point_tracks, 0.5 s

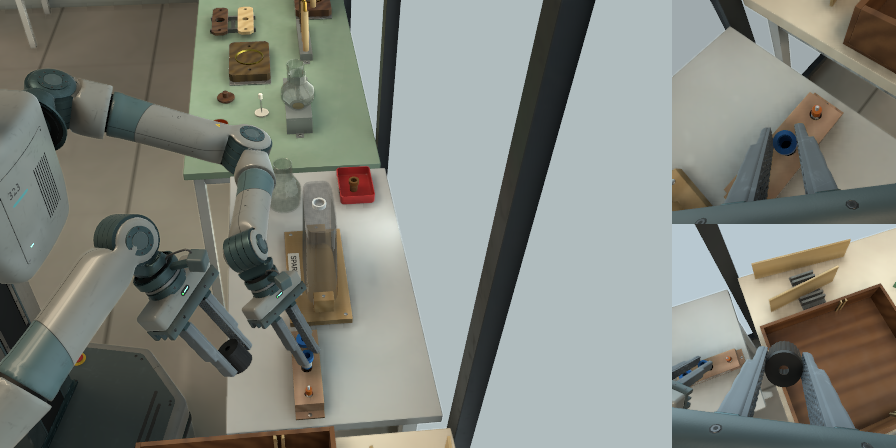R -158 206 1097, 50 71 49, -38 69 -61, 40. L -59 265 1442, 45 83 33, -59 55 -58, 27. Camera 1272, 1 -72 -69
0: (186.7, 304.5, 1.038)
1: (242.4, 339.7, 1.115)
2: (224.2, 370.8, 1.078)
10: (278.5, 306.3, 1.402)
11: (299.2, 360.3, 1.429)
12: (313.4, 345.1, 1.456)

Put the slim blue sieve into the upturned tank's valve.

0: (186.5, 304.6, 1.038)
1: (240.6, 342.7, 1.111)
2: (225.9, 367.8, 1.082)
10: (277.8, 257.6, 1.364)
11: (302.6, 311.6, 1.394)
12: (314.1, 297.3, 1.421)
